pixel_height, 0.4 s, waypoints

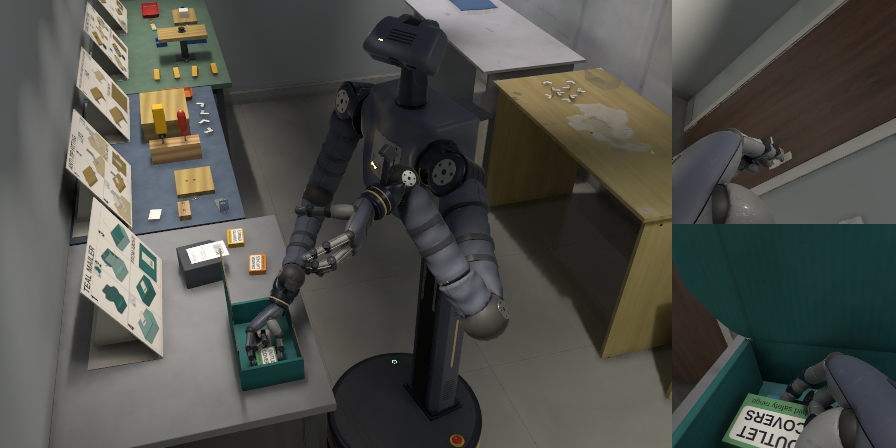R -189 1291 1193, 19 71 -68, -96 0 -27, 34, tips 16 13 125, 16 79 126, 6 45 62, -10 43 56, -22 41 51. L -61 711 948, -99 9 -13, -14 -22 97, 96, tips 15 12 123, 21 -106 124, 4 -106 125, -13 -107 122, -28 -104 102. Base. Camera 1327, 0 59 81, 100 1 0

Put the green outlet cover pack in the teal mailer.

R265357035500500500507t499495500i499505500m500498507r500498505l500498505 L304233616 B500500500
